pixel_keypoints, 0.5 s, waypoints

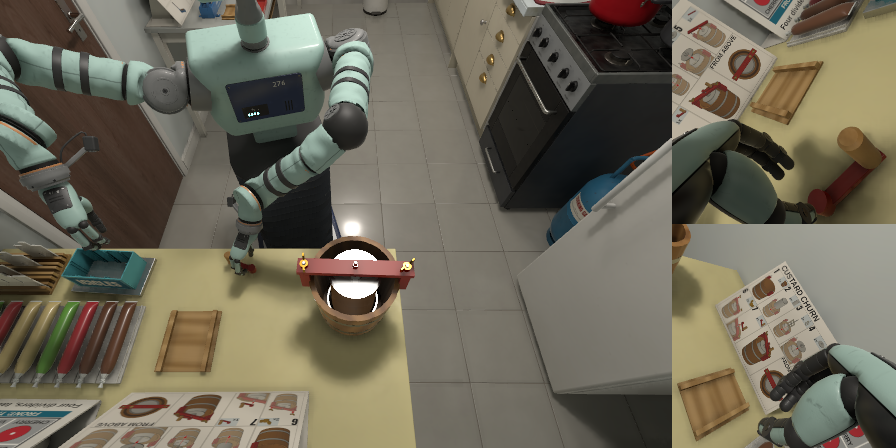R -447 20 606, 2 53 84, 42 76 -49, 17, tips 13 25 104, 18 54 105, 4 54 105. L -246 102 872, 2 53 85, 37 -79 49, 35, tips 13 -16 105, 18 -63 105, 3 -63 105. Base. Camera 1608, -2 -54 -84

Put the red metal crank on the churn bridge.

R218457500266501503267528498t500500500i500499500m500499500 L401530531418551524410571530t500500500i500499500m500500500 B500500500
